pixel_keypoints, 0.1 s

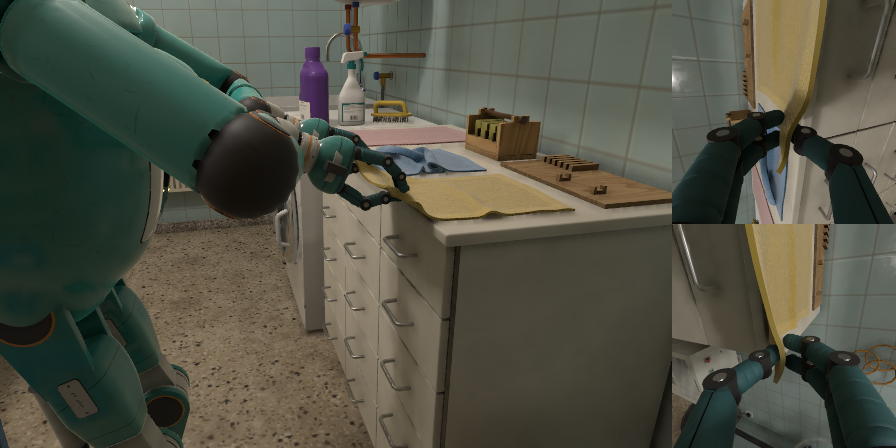R 96 -58 803, 90 31 31, 39 -90 -22, 0, tips 0 -10 147, 12 7 148, -12 7 148. L 54 -125 994, 89 32 32, -40 89 22, 0, tips 0 7 146, 12 -8 148, -12 -6 147. Base. Camera 1133, -1 -94 -34

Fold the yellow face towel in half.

R487368481548428485553416487t500517492i500487494m500486493 L468341484517393488522379488t500484492i500513494m500512494
